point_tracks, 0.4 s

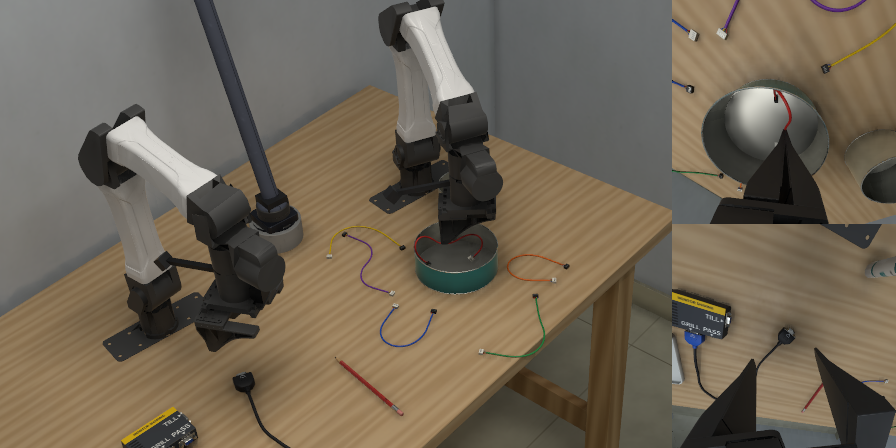R -183 168 1791, 11 79 61, 32 -61 72, 75. L 197 27 2032, 11 80 59, 10 -60 80, 0. Camera 1336, -10 -78 -61
0: (207.0, 271.3, 1.718)
1: (208.5, 348.8, 1.756)
2: (232.1, 308.6, 1.825)
10: (439.7, 183.4, 1.962)
11: (443.6, 234.5, 2.040)
12: (443.3, 241.2, 2.024)

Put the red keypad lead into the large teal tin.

0: (207.0, 271.3, 1.718)
1: (208.5, 348.7, 1.756)
2: (232.2, 308.6, 1.825)
10: (441.1, 195.3, 1.979)
11: (444.0, 244.3, 2.060)
12: (443.8, 251.2, 2.044)
